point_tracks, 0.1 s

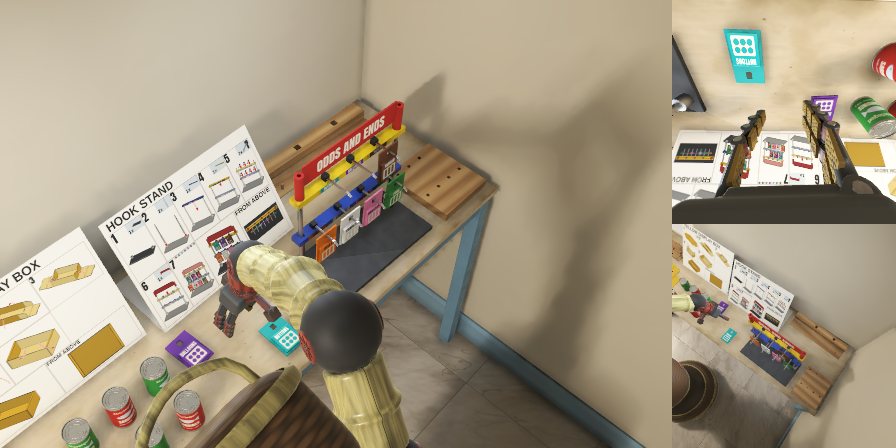R -214 197 1603, -21 46 86, -64 61 -47, 61. Base. Camera 1481, 1 -63 -78
0: (241.2, 293.7, 1.499)
1: (248.7, 302.3, 1.622)
2: (222.6, 327.3, 1.583)
base: (0.000, 0.000, 0.000)

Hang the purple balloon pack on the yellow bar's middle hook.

0: (214.1, 301.7, 1.506)
1: (228.0, 314.6, 1.625)
2: (201.6, 339.8, 1.586)
